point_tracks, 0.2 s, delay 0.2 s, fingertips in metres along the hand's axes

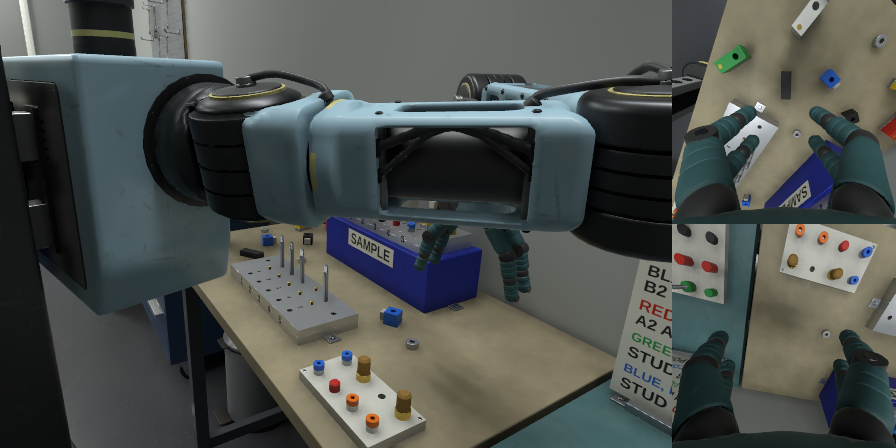R 180 64 619, -2 95 30, -73 -22 65, 112, tips 19 -66 131, 19 66 131, -19 66 131, -19 -66 131. L -197 -65 1118, -2 95 30, 45 -25 85, 55, tips 19 34 131, 19 -37 132, -19 -37 132, -19 37 132. Base. Camera 1288, 2 -95 -30
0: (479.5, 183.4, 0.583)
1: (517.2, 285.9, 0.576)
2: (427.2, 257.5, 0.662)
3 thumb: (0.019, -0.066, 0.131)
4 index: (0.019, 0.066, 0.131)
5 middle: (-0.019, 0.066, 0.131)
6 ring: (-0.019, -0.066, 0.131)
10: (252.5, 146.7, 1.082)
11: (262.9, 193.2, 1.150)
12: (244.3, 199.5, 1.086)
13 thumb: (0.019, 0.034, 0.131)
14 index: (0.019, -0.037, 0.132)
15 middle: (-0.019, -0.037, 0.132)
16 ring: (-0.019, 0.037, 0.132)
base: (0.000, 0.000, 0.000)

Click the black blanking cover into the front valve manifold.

0: (479.4, 183.3, 0.583)
1: (517.2, 285.9, 0.576)
2: (427.1, 257.5, 0.662)
10: (254.0, 166.3, 1.096)
11: (261.9, 212.1, 1.155)
12: (248.9, 217.3, 1.109)
13 thumb: (0.019, 0.024, 0.131)
14 index: (0.019, -0.024, 0.131)
15 middle: (-0.019, -0.024, 0.131)
16 ring: (-0.019, 0.024, 0.131)
